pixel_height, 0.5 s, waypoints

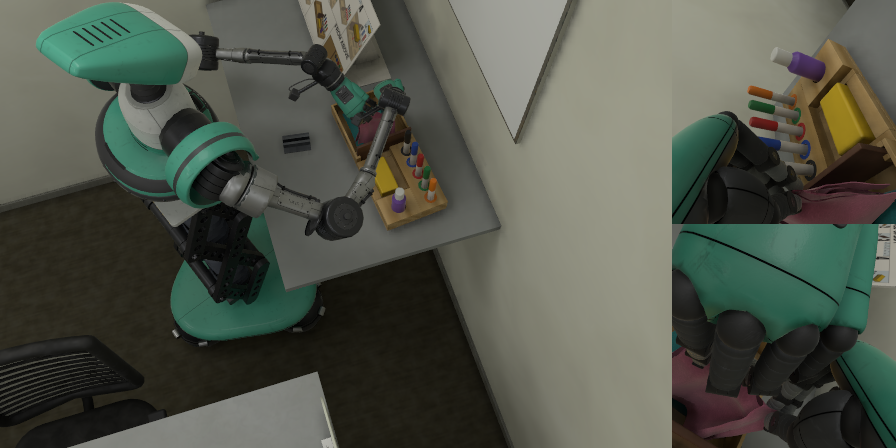R 86 1601 1043, 27 96 7, -35 3 93, 0, tips 18 41 125, 22 54 126, 9 52 126, -12 47 122, -28 49 109. L 10 1600 1016, 43 89 15, -49 9 86, 0, tips 14 -38 125, 22 -51 126, 3 -49 126, -13 -47 122, -28 -49 109. Base. Camera 1761, -4 92 40, 100 4 0

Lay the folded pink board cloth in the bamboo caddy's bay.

R380109074t504542474i497474487m496488493r500501500l500500500 L354116077500499499500t508456474i496526487m502514492l500500500 B500500500
